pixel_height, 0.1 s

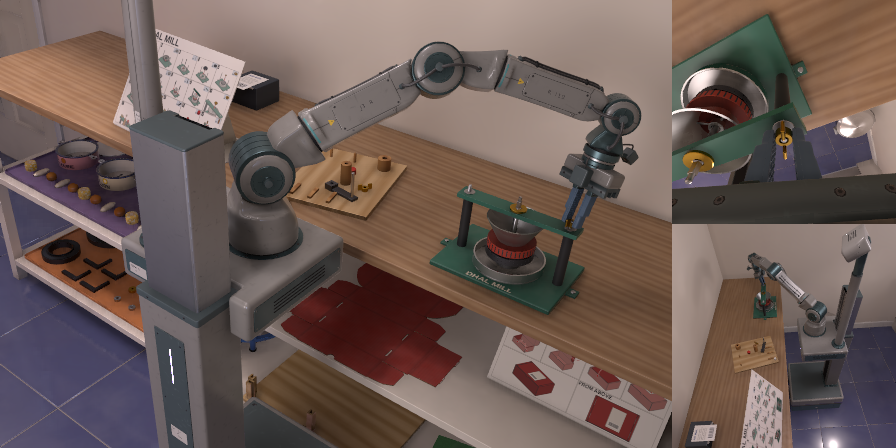R 505 756 1244, -22 96 -15, 55 0 -84, 17. Base. Camera 929, 2 53 85, 100 -4 0

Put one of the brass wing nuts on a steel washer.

R572219172500500500483 B500500500
